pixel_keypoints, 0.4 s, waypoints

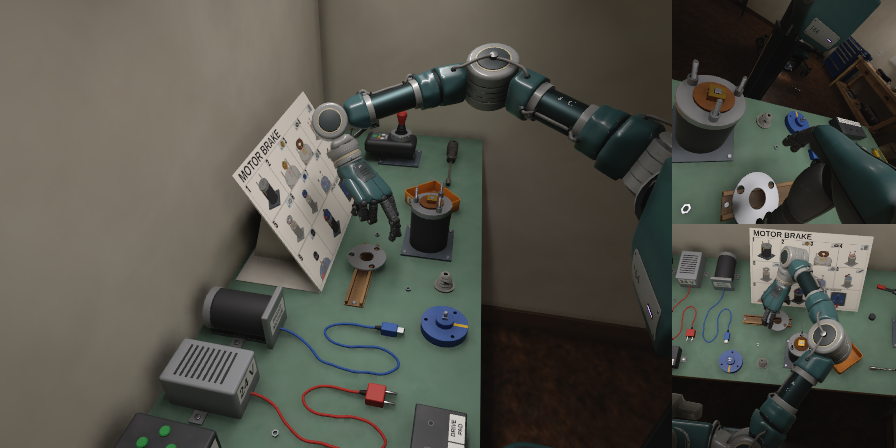R 79 -5 962, 5 80 60, 67 41 -61, 96, tips 15 -10 124, 24 104 125, 6 105 125, -10 40 66, -21 39 60. Base. Camera 682, -4 -80 -59

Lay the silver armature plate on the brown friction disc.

R529461538512515532548549538t500500500i500500500m500500500r500501499l500500500 B500500500
